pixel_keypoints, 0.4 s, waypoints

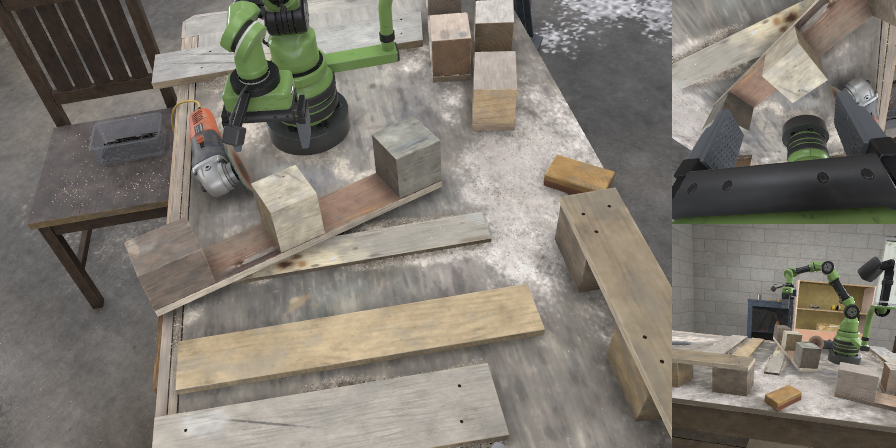R -98 -134 1016, 13 64 76, -99 3 15, 94. Camera 921, -13 -66 -74

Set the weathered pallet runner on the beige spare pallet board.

R405294524458399500417352548
